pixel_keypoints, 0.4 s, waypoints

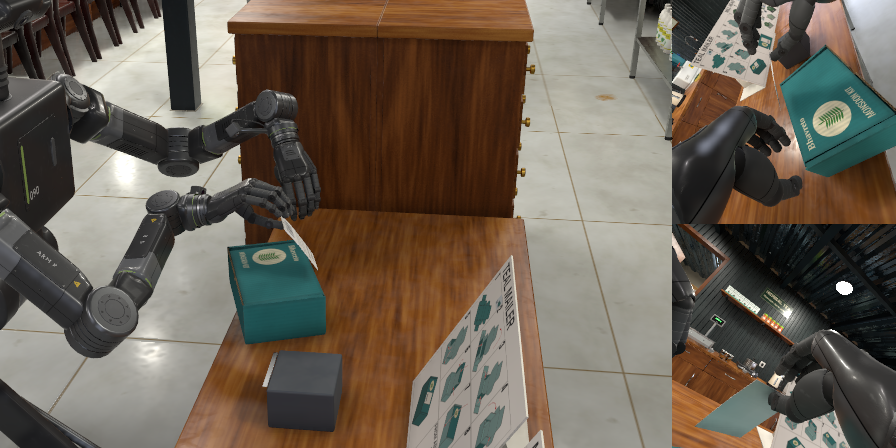R -102 -15 1695, 88 47 9, 46 -78 -43, 22, tips 15 28 125, 21 65 126, 4 66 125, -12 66 121, -27 68 109. L -90 -30 1872, 11 92 38, -29 -33 90, 40, tips 15 -19 124, 21 -74 125, 4 -74 126, -12 -75 122, -27 -77 109. Base. Camera 929, 0 -90 -43

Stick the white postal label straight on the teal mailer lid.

R378463508430517509438496511t500500499i500500500m500500500r500500500l500500500 L449396500453471498459483501t500500500i500500500r500499500l500500500 B500500500
